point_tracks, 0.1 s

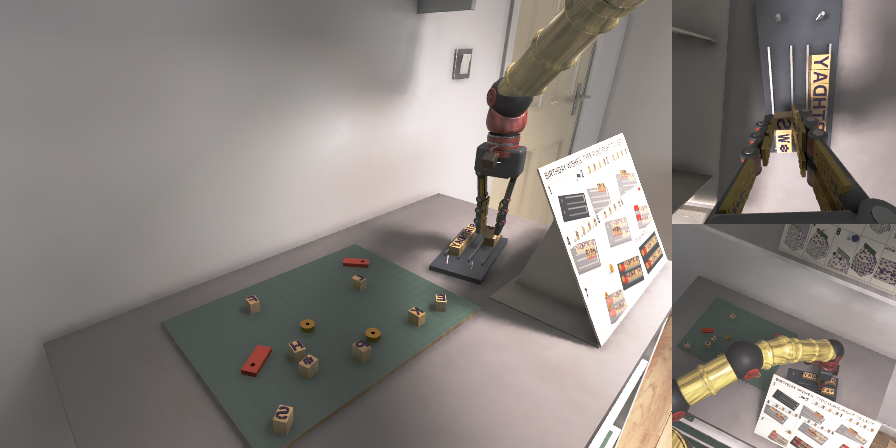R 349 0 912, 1 91 41, -83 -22 52, 23. Base. Camera 445, -1 -91 -40
0: (497.0, 172.0, 0.863)
1: (499.0, 225.3, 0.901)
2: (479.3, 221.1, 0.923)
base: (0.000, 0.000, 0.000)

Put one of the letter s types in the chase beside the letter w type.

0: (496.3, 174.4, 0.865)
1: (497.5, 227.3, 0.903)
2: (479.6, 223.4, 0.924)
